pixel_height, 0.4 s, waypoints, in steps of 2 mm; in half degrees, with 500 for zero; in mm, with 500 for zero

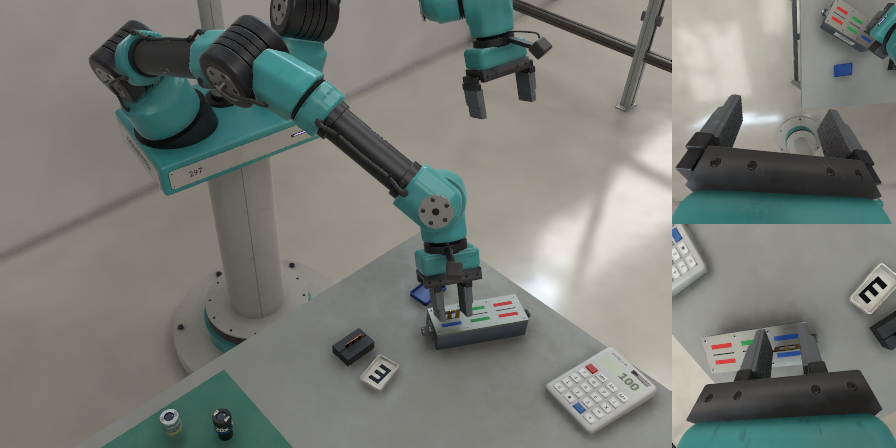R 172 867 766, 12 86 -49, -98 3 -19, 34. L 277 653 1054, 20 92 -33, -89 4 -45, 94. Camera 1704, -1 66 75, 100 2 0

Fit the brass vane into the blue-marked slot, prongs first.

R451309417500500501466 L501101526
